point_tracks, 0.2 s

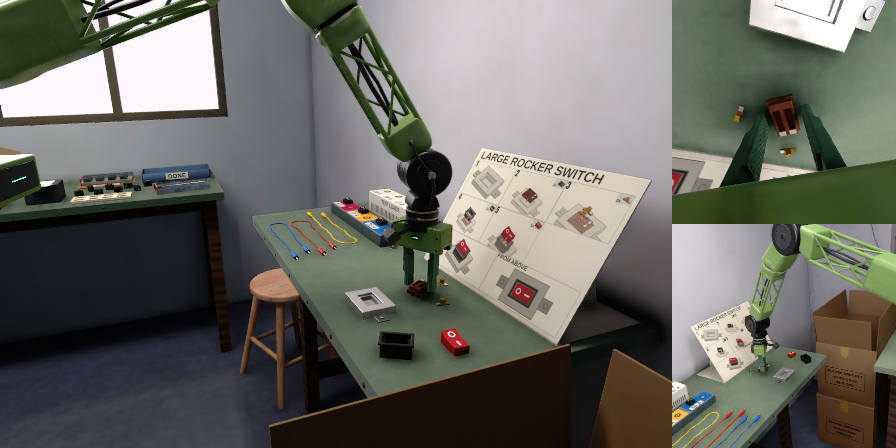R 173 129 932, 3 95 30, -75 -18 64, 43. Base. Camera 422, -2 -95 -30
0: (420.7, 230.2, 0.896)
1: (432.5, 289.6, 0.912)
2: (406.1, 281.5, 0.952)
base: (0.000, 0.000, 0.000)

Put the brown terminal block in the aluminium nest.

0: (420.7, 230.1, 0.896)
1: (423.9, 286.9, 0.924)
2: (414.3, 283.9, 0.939)
